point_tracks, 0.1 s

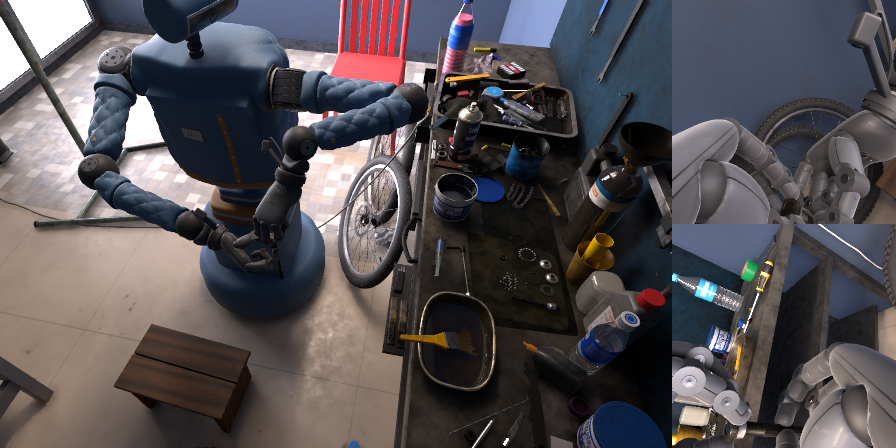R -135 59 987, 97 -20 12, 23 95 -23, 0, tips 16 37 107, 24 52 109, 6 45 63, -14 43 56. L -141 23 946, 0 65 76, 51 -66 56, 9, tips 17 -33 123, 25 -61 124, 6 -57 124, -14 -43 57. Camera 876, 0 -65 -76
0: (226.9, 258.8, 0.972)
1: (277.0, 243.9, 0.989)
2: (278.6, 252.0, 0.985)
3: (0.016, 0.037, 0.107)
4: (0.024, 0.052, 0.109)
5: (0.006, 0.045, 0.063)
6: (-0.014, 0.043, 0.056)
10: (266.3, 196.3, 0.854)
11: (276.6, 228.7, 0.954)
12: (268.9, 237.4, 0.938)
13: (0.017, -0.033, 0.123)
14: (0.025, -0.061, 0.124)
15: (0.006, -0.057, 0.124)
16: (-0.014, -0.043, 0.057)

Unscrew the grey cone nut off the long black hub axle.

0: (227.1, 258.7, 0.972)
1: (277.1, 243.9, 0.989)
2: (278.8, 252.0, 0.984)
3: (0.022, 0.051, 0.102)
4: (0.023, 0.033, 0.090)
6: (-0.013, 0.043, 0.056)
10: (265.7, 196.4, 0.854)
11: (273.4, 229.7, 0.952)
12: (271.0, 236.5, 0.939)
13: (0.019, -0.045, 0.120)
14: (0.024, -0.054, 0.122)
15: (0.006, -0.053, 0.122)
16: (-0.013, -0.043, 0.057)
